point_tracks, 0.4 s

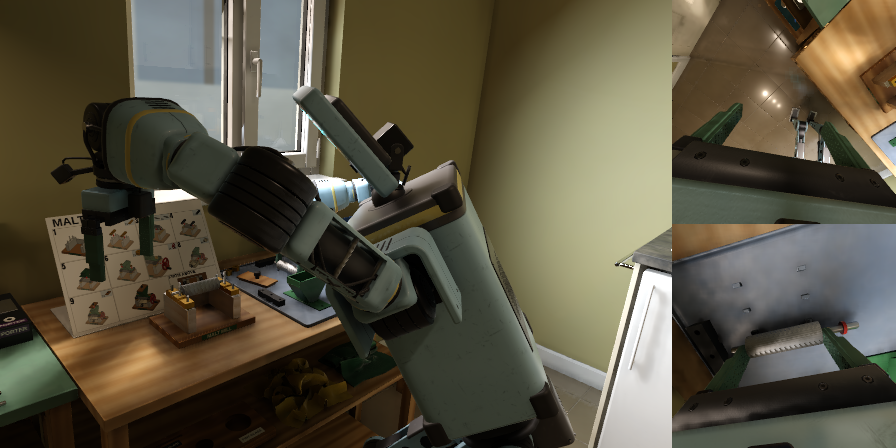R -157 135 1625, -6 96 27, 72 24 -66, 100. L -337 57 764, -7 96 28, 23 -25 94, 110. Base. Camera 627, 7 -96 -28
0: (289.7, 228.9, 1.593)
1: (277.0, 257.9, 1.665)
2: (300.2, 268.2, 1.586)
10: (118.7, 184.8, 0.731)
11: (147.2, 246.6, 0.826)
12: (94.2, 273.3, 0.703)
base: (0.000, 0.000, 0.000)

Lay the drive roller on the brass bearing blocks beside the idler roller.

0: (288.7, 220.9, 1.575)
1: (275.9, 251.1, 1.641)
2: (299.0, 259.9, 1.575)
